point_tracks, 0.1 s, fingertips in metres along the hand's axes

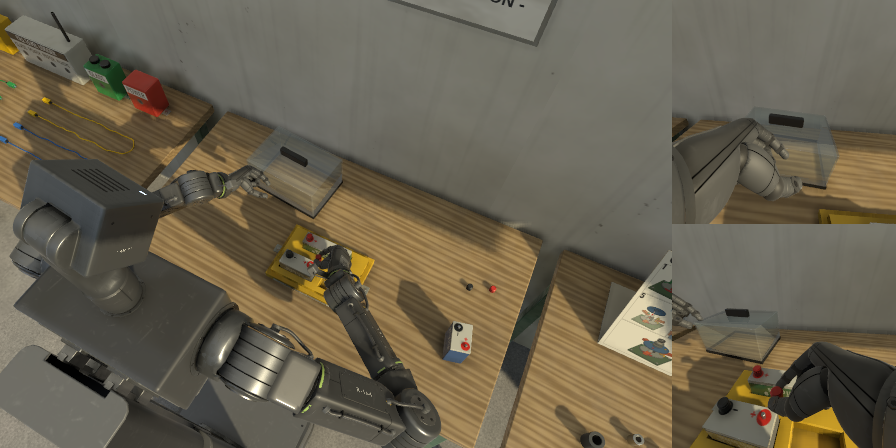R -39 84 1193, -58 4 81, 54 -72 42, 6, tips 13 24 105, 13 48 106, 6 37 56, -8 34 50, -18 34 45. L -188 -94 1237, 69 43 58, -11 86 -50, 16, tips 13 -19 105, 13 -59 106, 5 -37 62, -8 -34 55, -18 -33 50. Base. Camera 1187, 0 -50 -86
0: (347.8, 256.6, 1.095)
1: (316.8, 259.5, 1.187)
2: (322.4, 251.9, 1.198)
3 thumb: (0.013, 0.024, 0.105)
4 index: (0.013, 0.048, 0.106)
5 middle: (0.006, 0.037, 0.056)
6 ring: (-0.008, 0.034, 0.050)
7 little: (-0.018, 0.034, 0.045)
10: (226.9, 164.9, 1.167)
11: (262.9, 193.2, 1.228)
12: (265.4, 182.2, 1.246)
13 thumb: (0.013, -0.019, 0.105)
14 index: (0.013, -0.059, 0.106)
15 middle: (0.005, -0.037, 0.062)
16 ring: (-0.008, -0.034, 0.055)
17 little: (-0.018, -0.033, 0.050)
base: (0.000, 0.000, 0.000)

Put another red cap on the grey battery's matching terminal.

0: (340.1, 256.6, 1.118)
1: (309.2, 261.2, 1.207)
2: (312.8, 255.1, 1.216)
3 thumb: (0.014, 0.031, 0.103)
4 index: (0.014, 0.041, 0.103)
6 ring: (-0.008, 0.035, 0.050)
10: (227.0, 165.0, 1.167)
11: (262.9, 193.2, 1.228)
12: (265.5, 182.2, 1.246)
13 thumb: (0.013, -0.020, 0.105)
15 middle: (0.005, -0.037, 0.061)
17 little: (-0.017, -0.033, 0.050)
